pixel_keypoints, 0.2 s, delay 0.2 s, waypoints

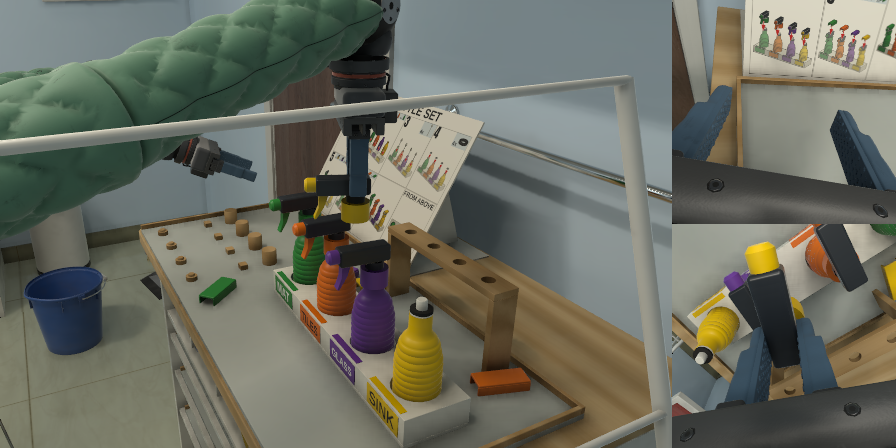R 25 -51 752, -1 92 38, -9 -38 92, 21. L -189 -117 1305, 89 29 35, 23 36 -90, 78. Base. Camera 498, 0 -93 -38

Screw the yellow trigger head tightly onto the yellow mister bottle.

R572312375568480394565470372 L358390500414428500409409500 B500500500
